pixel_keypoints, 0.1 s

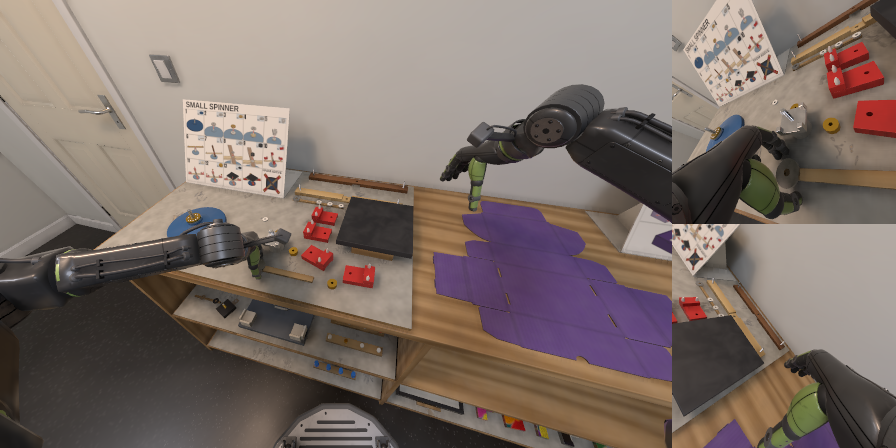R 287 -79 525, 0 72 69, -16 -68 71, 96, tips 15 -12 123, 21 106 124, 4 106 125, -13 107 122, -28 104 102. L -207 105 590, 0 73 69, 27 66 -70, 54, tips 15 -12 124, 23 -81 126, 6 -81 125, -10 -40 66, -22 -39 60. Base. Head 0 44. Camera 512, 0 -72 -69

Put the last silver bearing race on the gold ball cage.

R644373500t500500500i500500500m500500500r500500500l500500500 L408511500421573505421544495t500495500i500505500m500505500l500500500 B500500500
